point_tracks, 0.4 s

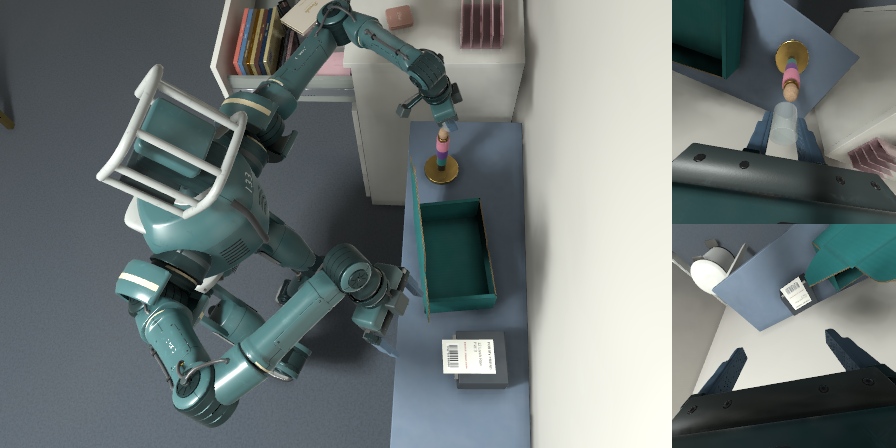R 124 176 1090, 51 52 69, 40 -85 34, 110. L 272 -247 1427, 40 34 85, -16 -89 43, 32. Base. Camera 1456, -13 -42 -90
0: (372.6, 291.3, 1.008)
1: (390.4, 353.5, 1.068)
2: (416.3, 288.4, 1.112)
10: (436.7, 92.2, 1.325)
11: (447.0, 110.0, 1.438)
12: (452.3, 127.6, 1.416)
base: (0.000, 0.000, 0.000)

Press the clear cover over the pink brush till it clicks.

0: (372.9, 291.4, 1.008)
1: (390.6, 353.6, 1.068)
2: (416.5, 288.6, 1.112)
10: (432.0, 93.1, 1.332)
11: (443.9, 116.2, 1.439)
12: (445.9, 123.0, 1.431)
